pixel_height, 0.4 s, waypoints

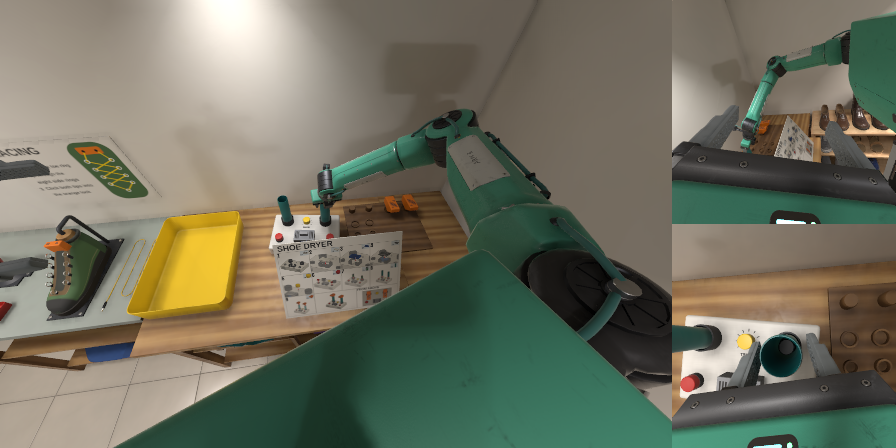R -45 681 637, -10 90 42, 97 0 24, 56. L -351 196 165, 93 11 36, 30 37 -88, 110. Base. Head -27 52. Camera 858, 0 79 61, 100 0 0

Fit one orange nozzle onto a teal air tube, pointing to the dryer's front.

R325198221500500500506 L027213662 B500500500
